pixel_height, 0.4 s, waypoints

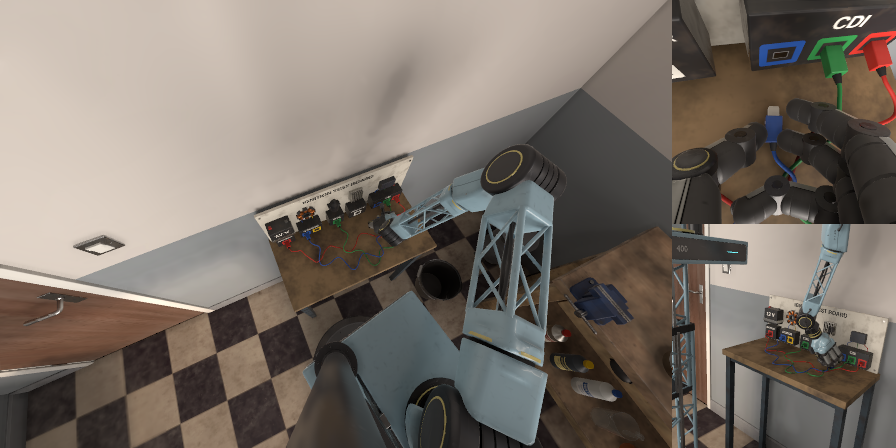R 225 1101 506, 4 83 56, 98 -15 14, 9, tips 0 -29 179, 30 11 178, 0 3 171, -30 -25 119. Base. Head 56 66. Camera 1132, 0 91 41, 100 0 0

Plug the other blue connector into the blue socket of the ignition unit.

R381220031500500499505t500477499i500499500m500490498r500500501 B500500500
